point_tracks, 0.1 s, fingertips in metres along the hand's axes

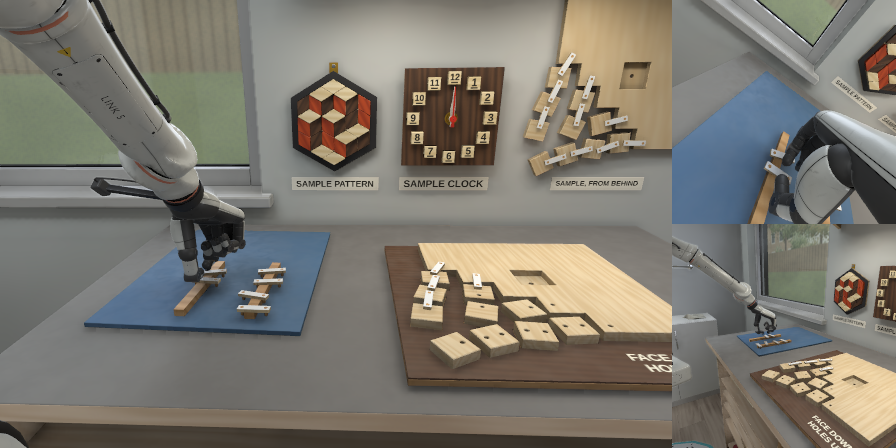R -255 99 806, 1 94 33, 13 -33 94, 6, tips 24 47 155, 25 87 157, 9 62 105, -14 57 94, -30 55 85. Base. Camera 389, -1 -95 -32
0: (196.9, 215.2, 0.766)
1: (201.2, 276.7, 0.793)
2: (207.0, 270.8, 0.818)
3 thumb: (0.024, 0.047, 0.155)
4 index: (0.025, 0.087, 0.157)
5 middle: (0.009, 0.062, 0.105)
6 ring: (-0.014, 0.057, 0.094)
7 little: (-0.030, 0.055, 0.085)
base: (0.000, 0.000, 0.000)

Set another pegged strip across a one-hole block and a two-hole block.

0: (197.5, 215.1, 0.766)
1: (201.4, 276.5, 0.794)
2: (207.2, 270.6, 0.818)
7 little: (-0.031, 0.056, 0.084)
